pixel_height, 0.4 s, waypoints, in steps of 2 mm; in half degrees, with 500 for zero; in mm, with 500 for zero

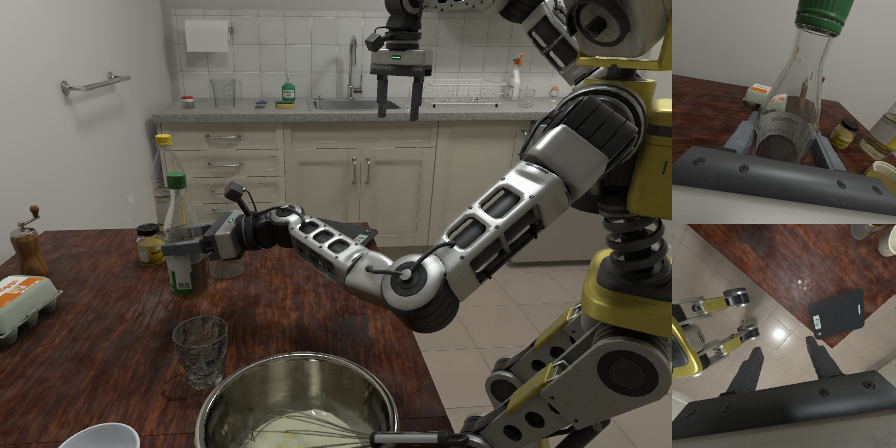R 126 141 946, -1 100 0, -85 -1 52, 60. L -282 342 758, -98 17 8, 8 -1 100, 64. Camera 1261, 0 38 93, 100 -1 0

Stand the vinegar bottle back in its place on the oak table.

R397112560 L142258448500485500490
